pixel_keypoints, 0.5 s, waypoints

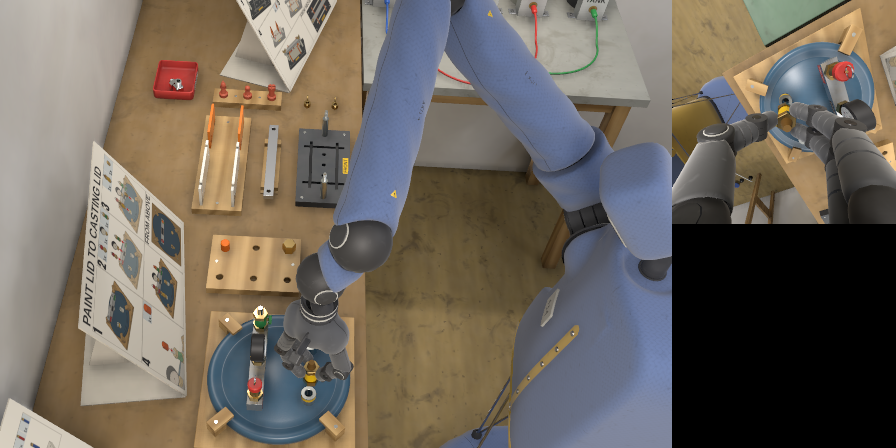R -40 248 1397, -7 64 77, -87 -42 27, 14, tips 0 -19 176, 15 16 177, -15 19 178. Base. Camera 1389, 7 -63 -77

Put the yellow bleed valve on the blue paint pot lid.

R478667512479726513470718510t500527487i500480491m500476490 B500500500
